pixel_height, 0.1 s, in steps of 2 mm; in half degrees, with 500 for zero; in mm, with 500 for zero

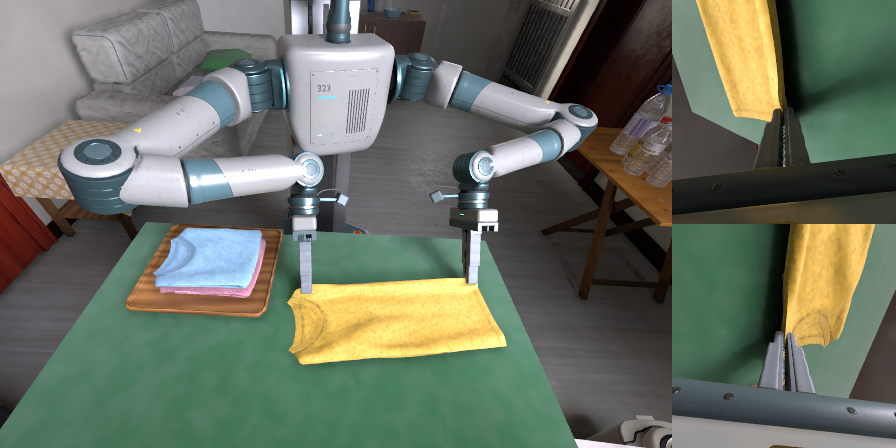R -38 573 392, 5 81 -58, 7 -58 -81, 4. L 348 574 432, 5 79 -62, -7 62 78, 4. Camera 1372, 3 69 72, 100 -5 0

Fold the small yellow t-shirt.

R305286399501500500497 L468277398500500500496
